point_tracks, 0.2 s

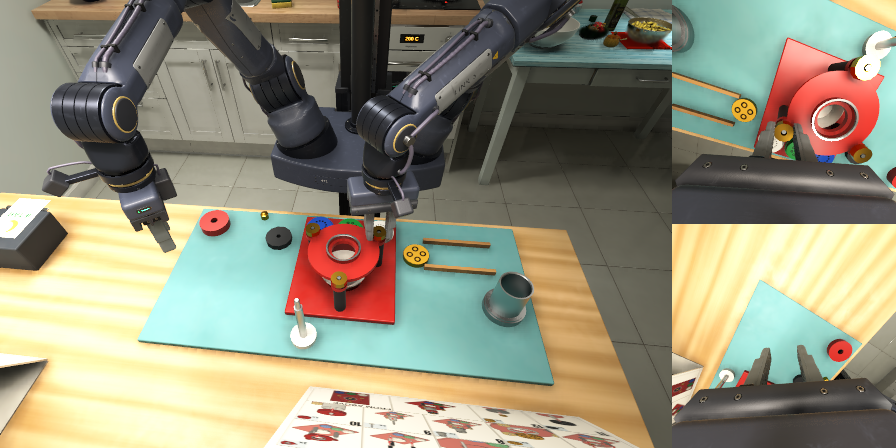R -283 18 611, 3 68 73, -48 -63 60, 37. L 80 14 686, 3 68 73, -99 11 -6, 25. Base. Camera 1495, -3 -68 -73
0: (132.3, 178.0, 0.523)
1: (166.9, 245.5, 0.594)
2: (159.9, 222.9, 0.628)
10: (382.1, 181.3, 0.598)
11: (366.0, 232.1, 0.685)
12: (390.0, 229.3, 0.687)
base: (0.000, 0.000, 0.000)

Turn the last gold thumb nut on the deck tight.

0: (132.4, 177.9, 0.523)
1: (166.9, 245.4, 0.594)
2: (160.0, 222.8, 0.629)
10: (382.3, 181.3, 0.599)
11: (369.6, 228.2, 0.692)
12: (386.9, 233.3, 0.682)
